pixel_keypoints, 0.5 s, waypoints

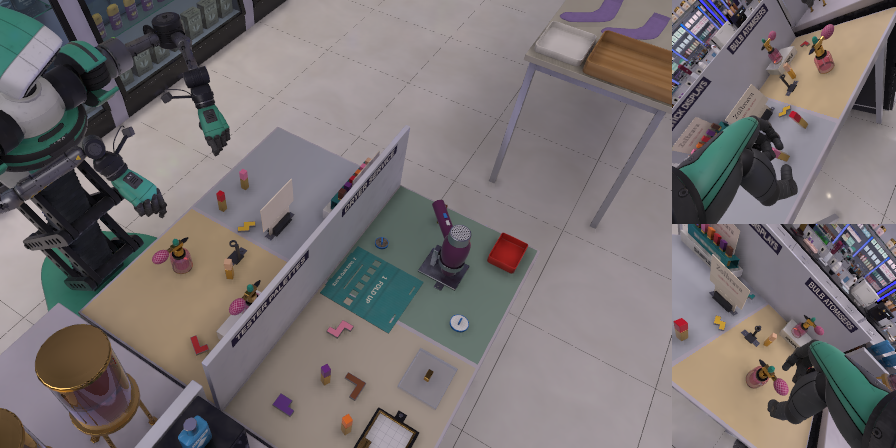R -487 -37 1535, -4 63 77, 91 34 -22, 32, tips 15 14 125, 15 79 125, 6 44 74, -10 40 66, -22 39 59. L -377 -228 1794, -3 63 78, -46 -70 55, 13, tips 17 -27 106, 17 -67 107, 7 -44 74, -10 -40 66, -21 -39 60. Base. Camera 1397, 3 -63 -78

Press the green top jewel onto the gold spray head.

done
